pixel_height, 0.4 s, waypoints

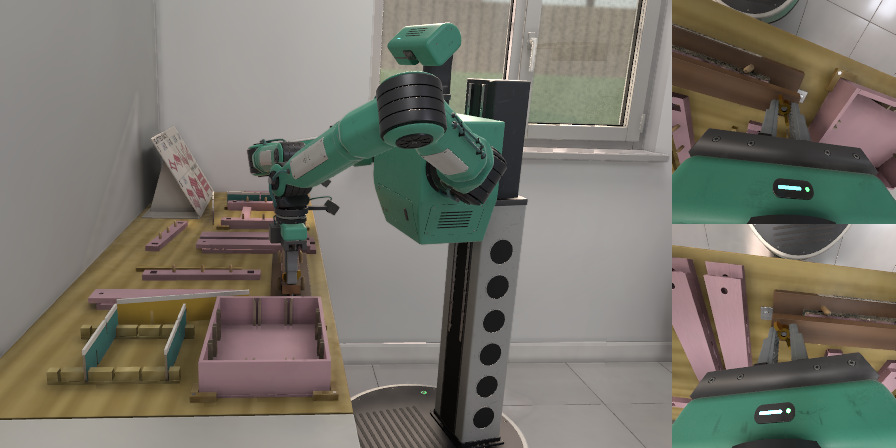R -106 431 1518, 0 100 0, 36 0 -93, 17. L -81 431 1199, 1 100 0, 23 0 -97, 17. Base. Camera 506, 1 25 97, 100 -4 0

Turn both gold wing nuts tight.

R289233076500498500533 L290275076500500500532 B500500500
